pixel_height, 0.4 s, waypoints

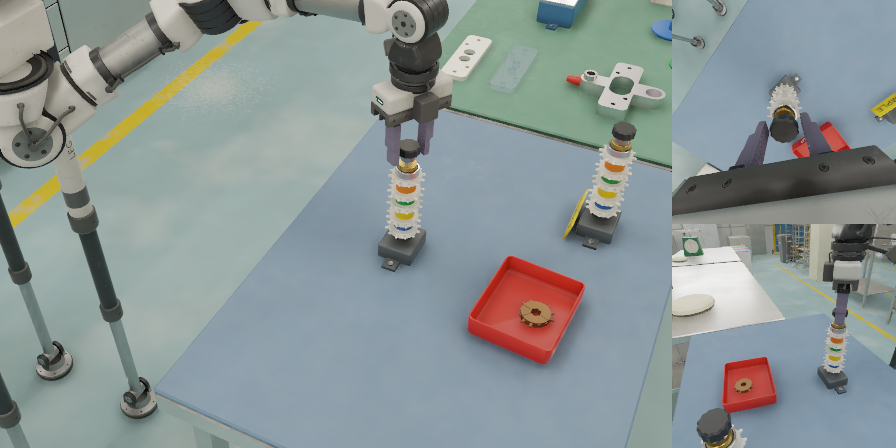R 106 732 995, 0 100 -1, 86 1 52, 45. Camera 936, 0 66 75, 100 0 0

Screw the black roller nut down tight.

R408149205500495500455
